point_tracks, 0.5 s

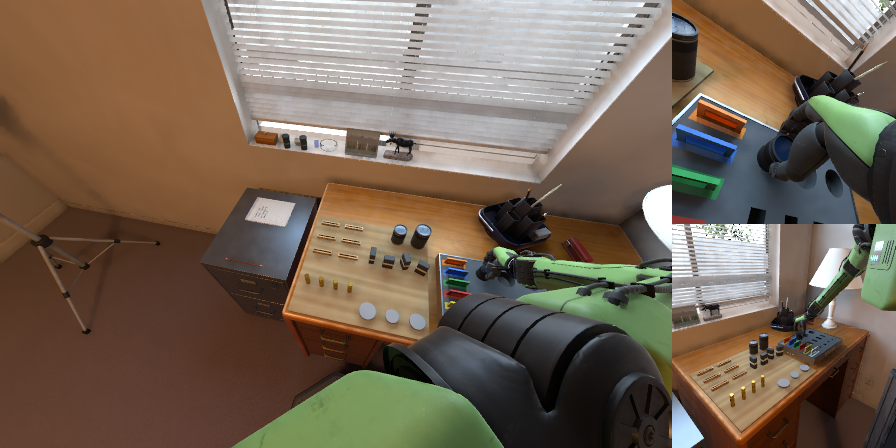R 512 153 803, 2 61 79, 37 -74 56, 37, tips 15 21 124, 24 72 125, 7 73 125, -10 43 56. Base. Head -28 52. Camera 812, 0 -62 -79
0: (507.5, 250.1, 0.707)
1: (487.6, 275.9, 0.787)
2: (487.9, 261.5, 0.818)
3: (0.015, 0.021, 0.124)
4: (0.024, 0.072, 0.125)
5: (0.007, 0.073, 0.125)
6: (-0.010, 0.043, 0.056)
base: (0.000, 0.000, 0.000)
head: (-0.488, 0.907)

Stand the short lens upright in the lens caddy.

0: (505.4, 253.1, 0.716)
1: (485.8, 275.8, 0.801)
2: (485.8, 265.1, 0.824)
3: (0.016, 0.039, 0.120)
4: (0.023, 0.064, 0.124)
5: (0.006, 0.064, 0.123)
6: (-0.010, 0.042, 0.056)
head: (-0.485, 0.907)
